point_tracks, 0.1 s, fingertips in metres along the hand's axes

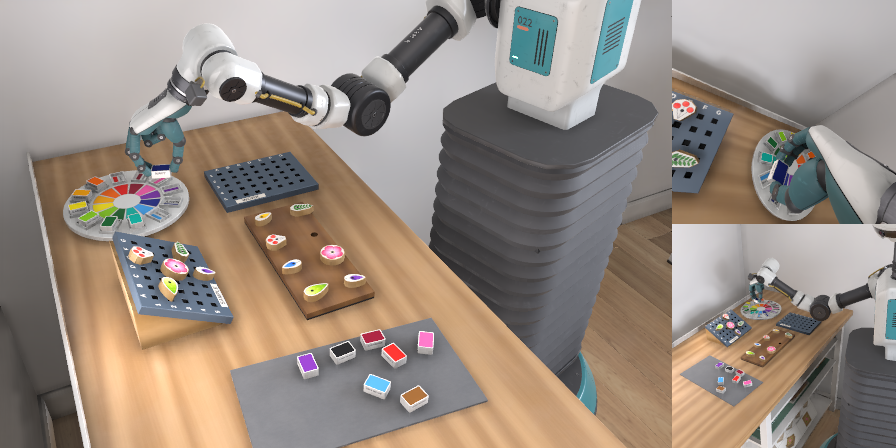R -305 -100 1105, -1 81 59, -99 6 -10, 28, tips 15 25 124, 24 68 125, 6 68 125, -10 43 56, -22 42 51. Base. Camera 703, 1 -81 -58
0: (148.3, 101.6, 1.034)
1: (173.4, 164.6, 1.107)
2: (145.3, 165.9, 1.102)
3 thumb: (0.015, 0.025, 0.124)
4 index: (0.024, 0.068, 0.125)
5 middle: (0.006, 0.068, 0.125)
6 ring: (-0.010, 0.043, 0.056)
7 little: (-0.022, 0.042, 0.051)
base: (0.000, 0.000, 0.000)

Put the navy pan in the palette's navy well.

0: (148.2, 102.0, 1.034)
1: (169.0, 165.1, 1.106)
2: (149.5, 166.0, 1.103)
3 thumb: (0.016, 0.035, 0.122)
4 index: (0.023, 0.064, 0.124)
5 middle: (0.006, 0.064, 0.124)
6 ring: (-0.011, 0.043, 0.056)
7 little: (-0.022, 0.042, 0.050)
base: (-0.004, 0.002, -0.049)
